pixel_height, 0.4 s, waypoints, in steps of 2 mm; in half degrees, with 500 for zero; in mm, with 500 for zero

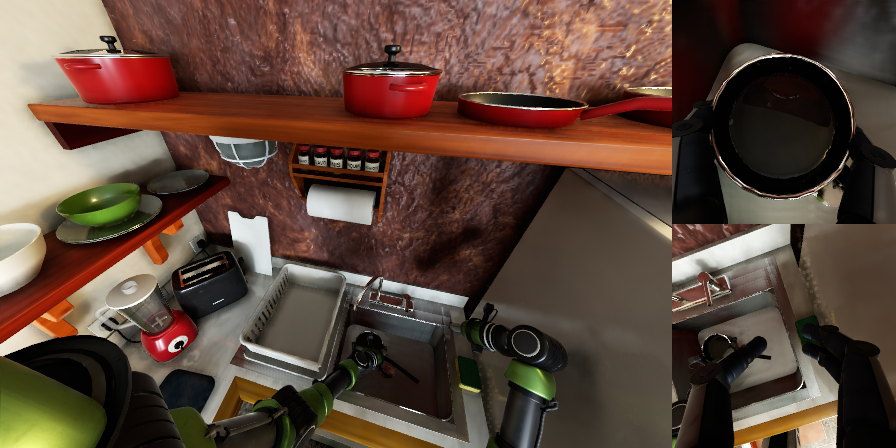R 400 678 342, 23 88 41, 87 0 -49, 38, tips 0 -28 146, 12 27 147, -12 27 147. L 144 1024 465, 3 78 63, 100 0 -5, 118, tips 0 70 146, 12 -66 147, -12 -64 148. Camera 1069, 0 60 80, 100 0 0

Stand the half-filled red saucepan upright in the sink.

R468335196500499501499t500500500i500500500m500501500 L368346023500500499501t500501500i500499501m500498500
